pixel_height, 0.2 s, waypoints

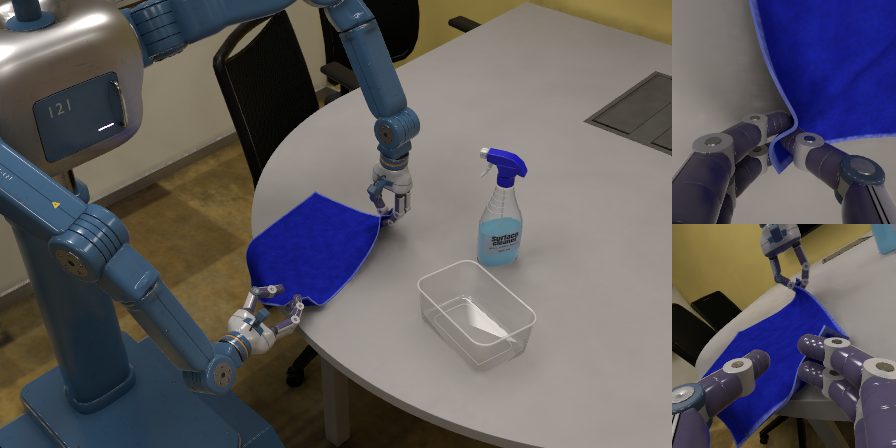R -133 1073 1176, 53 2 85, 75 44 -48, 21, tips 0 -19 145, 12 18 146, -12 18 147. L 79 1070 1426, -7 100 6, -77 -9 64, 0, tips 0 5 145, 12 -3 148, -12 -1 146. Camera 1109, -2 61 80, 100 3 0

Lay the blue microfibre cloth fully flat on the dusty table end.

R277302041499500500501t500500500i500500500m500500500 L400212036500499502500t500467476i500529483m500524485
